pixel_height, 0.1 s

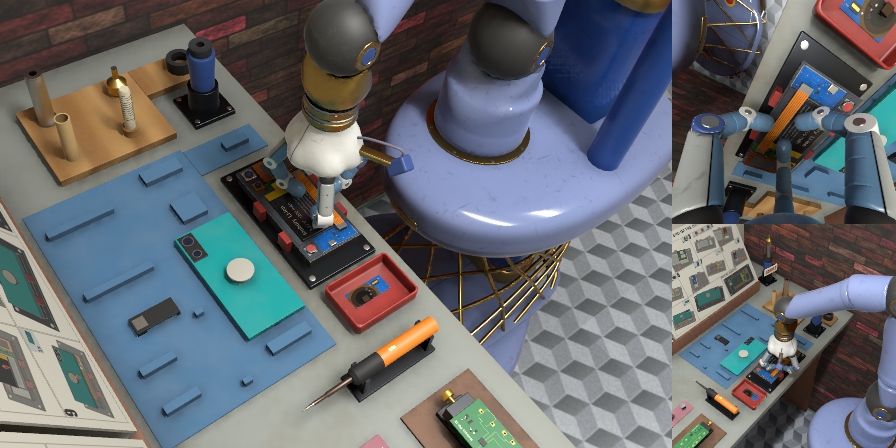R 41 678 553, -3 100 0, -80 -2 -60, 27, tips 0 -21 133, 19 11 134, -19 11 133. Camera 707, 8 79 61, 100 -10 0

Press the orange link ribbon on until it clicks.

R317195035500500499501t500500500i501500500m501500500
